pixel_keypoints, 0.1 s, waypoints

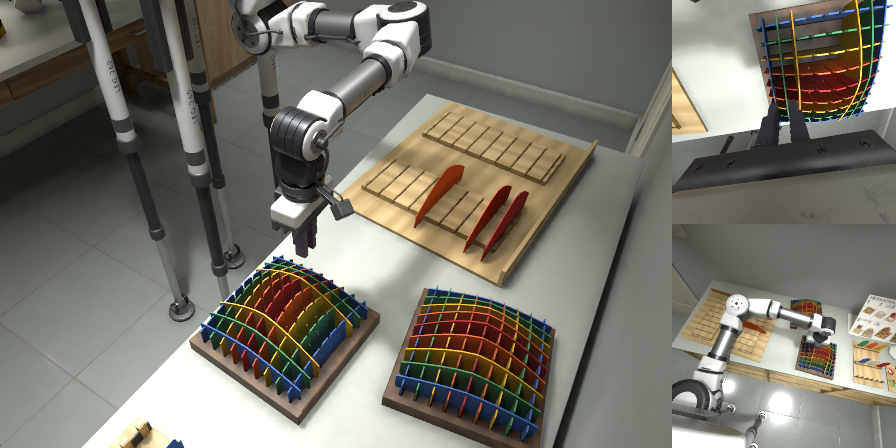R -51 36 885, 0 73 69, -50 60 -63, 15. Base. Camera 1631, 1 -72 -69

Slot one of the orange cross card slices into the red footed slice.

R497419538500489538494512532 B500500500
